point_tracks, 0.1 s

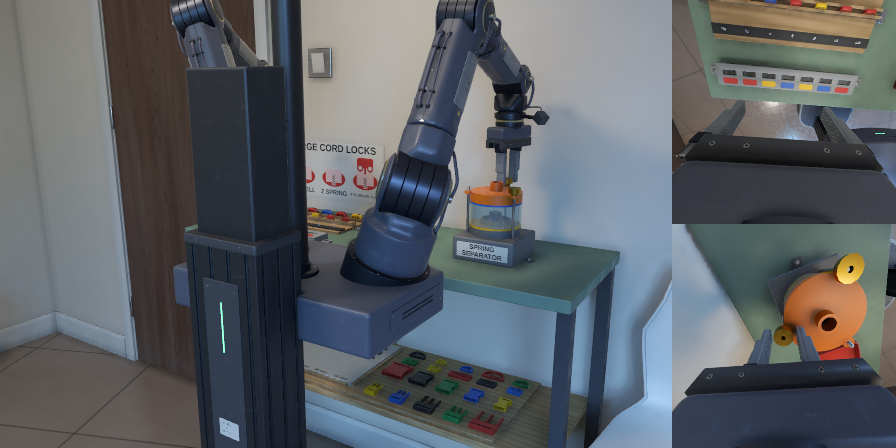R 400 -107 1500, 2 97 24, -77 17 -62, 35. L -205 -168 1697, 2 97 24, 81 13 -57, 110. Base. Camera 442, -2 -97 -24
0: (508.5, 125.3, 1.471)
1: (513.2, 175.6, 1.517)
2: (499.0, 178.5, 1.483)
10: (255.0, 113.3, 1.668)
11: (275.9, 161.0, 1.660)
12: (239.4, 157.6, 1.734)
base: (0.000, 0.000, 0.000)

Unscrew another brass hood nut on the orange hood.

0: (508.6, 125.3, 1.471)
1: (513.2, 176.3, 1.509)
2: (499.0, 177.9, 1.491)
10: (255.0, 113.3, 1.667)
11: (275.9, 161.0, 1.659)
12: (239.4, 157.6, 1.734)
